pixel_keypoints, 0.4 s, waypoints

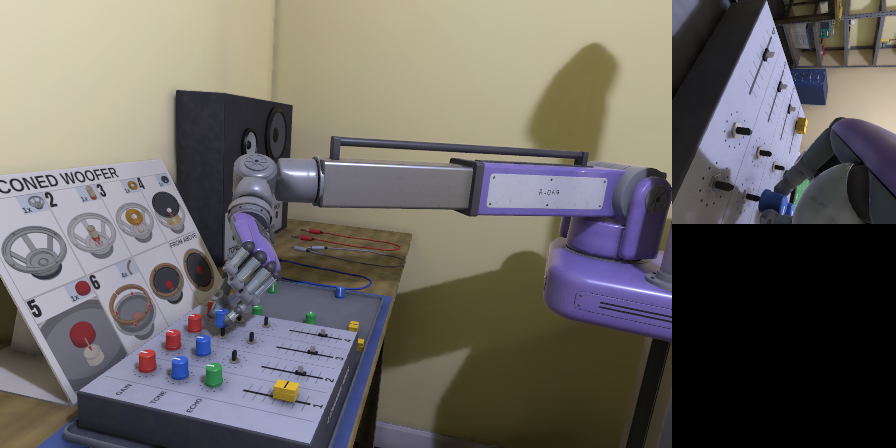R -146 114 582, -52 76 -38, 75 21 -62, 0, tips 16 35 123, 16 63 122, 7 32 70, -8 29 64, -17 31 56. Camera 332, 7 -97 -22

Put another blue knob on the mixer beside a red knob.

R441531503384633503393642503t500509497i501491498m500499500r500500498l500500501
